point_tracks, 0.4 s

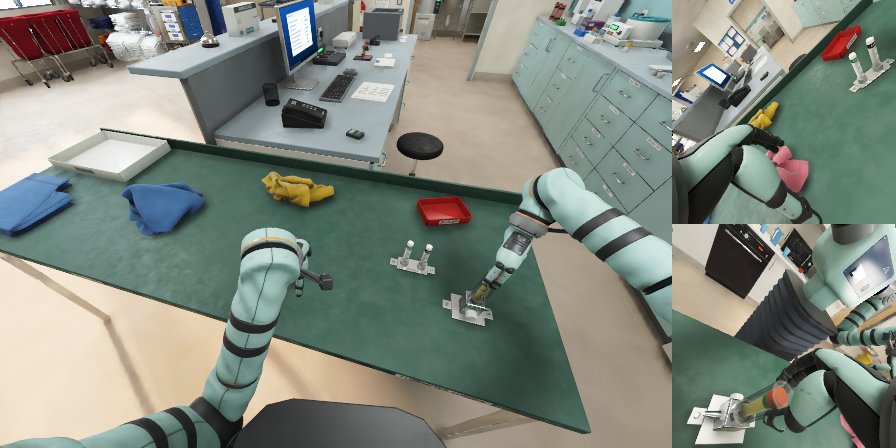R 347 117 545, 0 69 72, -72 50 -48, 31, tips 9 16 105, 18 60 105, 3 59 105. L -71 102 540, 0 69 72, -7 72 -69, 81, tips 13 10 103, 18 -89 104, 3 -89 105. Base. Camera 641, 0 -69 -72
0: (524.0, 241.6, 0.458)
1: (498.9, 269.8, 0.557)
2: (489.2, 283.9, 0.533)
3: (0.009, 0.016, 0.105)
4: (0.018, 0.060, 0.105)
5: (0.003, 0.059, 0.105)
10: (295.8, 233.4, 0.453)
11: (298.1, 291.4, 0.505)
12: (305.8, 251.5, 0.574)
13: (0.013, 0.010, 0.103)
14: (0.018, -0.089, 0.104)
15: (0.003, -0.089, 0.105)
base: (0.000, 0.000, 0.000)

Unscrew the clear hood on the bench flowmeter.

0: (523.7, 241.4, 0.459)
1: (508.5, 277.1, 0.544)
2: (479.4, 276.2, 0.546)
3: (0.013, 0.011, 0.105)
4: (0.018, 0.066, 0.105)
5: (0.003, 0.066, 0.105)
10: (295.7, 233.1, 0.453)
11: (298.0, 291.1, 0.505)
12: (305.7, 251.4, 0.575)
